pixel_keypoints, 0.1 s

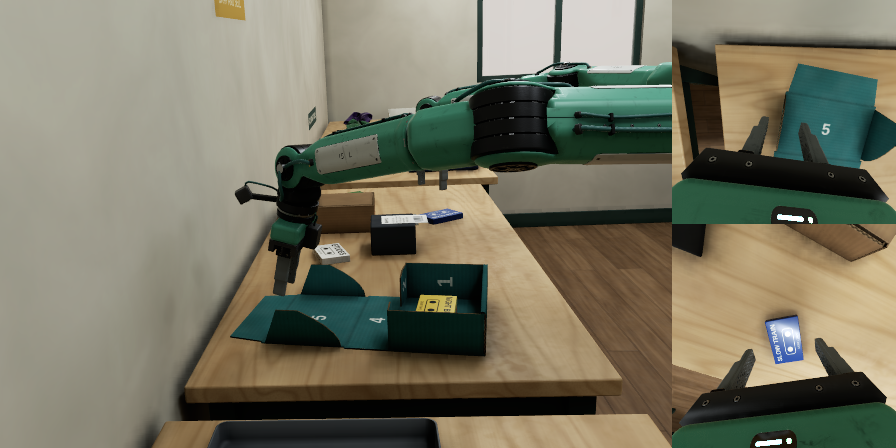R 274 -117 1903, 5 96 26, -50 -20 84, 89. L -88 99 1148, -17 92 35, 23 -31 92, 45. Base. Camera 1316, -5 -96 -26

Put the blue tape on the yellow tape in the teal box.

R599396511611462511588452510 L459488500454574500443596500 B500500500
